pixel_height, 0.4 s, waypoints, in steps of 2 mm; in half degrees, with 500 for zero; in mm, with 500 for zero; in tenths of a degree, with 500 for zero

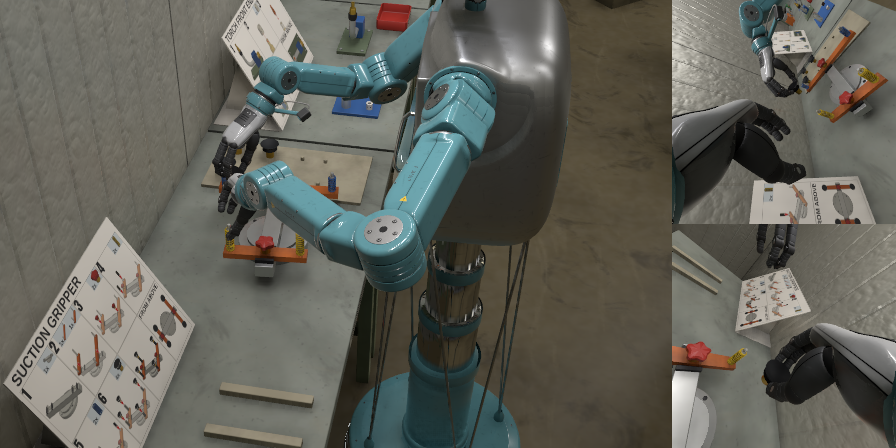R -204 1107 1547, -22 97 -8, -63 -20 -75, 31, tips 15 22 124, 24 69 126, 7 69 125. L -188 1045 1302, -42 91 5, 19 15 -97, 52, tips 16 -13 125, 24 -80 125, 6 -80 125. Base. Camera 2167, 1 63 78, 100 -1 0

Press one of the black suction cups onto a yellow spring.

R226199521507500477485t501512498i499494499m500495498 L228219561500500500501t500500500i500499500m500500500
